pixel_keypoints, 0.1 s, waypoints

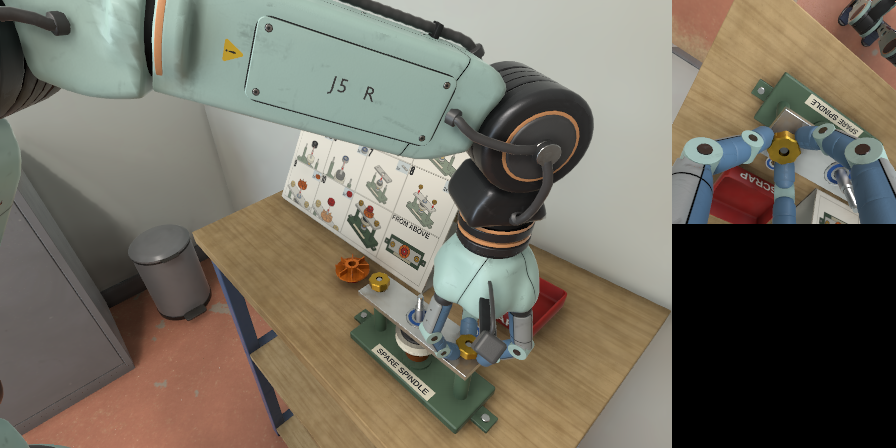R 146 130 430, 8 80 60, -70 -38 60, 21, tips 0 -18 147, 16 10 146, -16 10 147. Base. Camera 486, -9 -80 -59

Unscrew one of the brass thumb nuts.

R648554499644678523619674476t500517492i483488490m517489490 B500501500
